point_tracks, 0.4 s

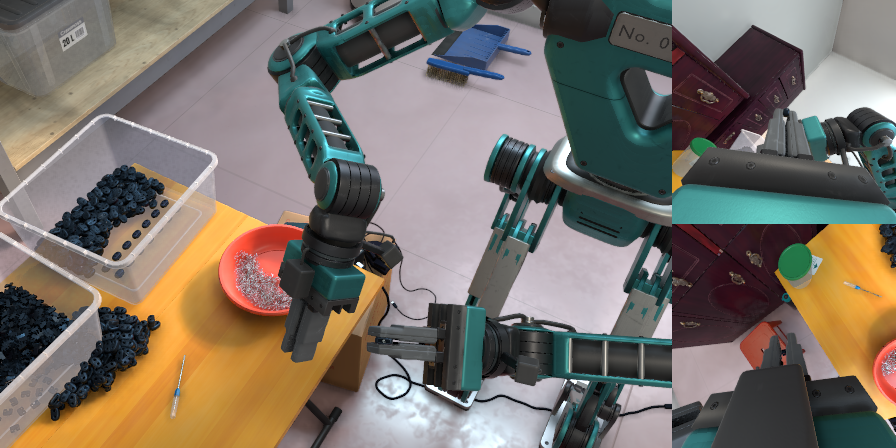R -45 149 810, -28 90 32, -60 -43 68, 12. L 51 128 733, -89 -15 -44, 10 -99 13, 7. Camera 954, 1 -65 -76
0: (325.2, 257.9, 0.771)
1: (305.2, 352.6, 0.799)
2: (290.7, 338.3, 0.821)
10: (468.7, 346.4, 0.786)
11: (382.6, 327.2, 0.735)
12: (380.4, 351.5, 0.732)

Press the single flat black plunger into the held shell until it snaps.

0: (345.1, 241.4, 0.737)
1: (327.2, 344.8, 0.754)
2: (313.0, 337.8, 0.764)
10: (468.6, 346.3, 0.786)
11: (382.2, 330.2, 0.735)
12: (380.6, 348.5, 0.732)
